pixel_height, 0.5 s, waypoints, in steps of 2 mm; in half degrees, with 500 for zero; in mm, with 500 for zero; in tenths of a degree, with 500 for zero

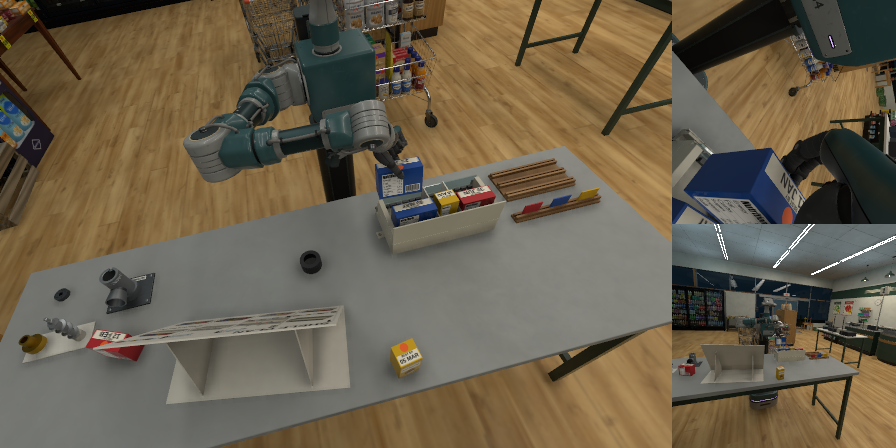R 91 550 603, 49 87 -6, -13 14 98, 38, tips 15 20 124, 23 73 125, 7 73 125, -10 43 56, -22 42 51. Base. Camera 1603, -9 78 62, 99 11 0

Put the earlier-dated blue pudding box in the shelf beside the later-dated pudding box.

R407164523499491500485t502519496i499491498m499491498r500500500l501499501 B500500500
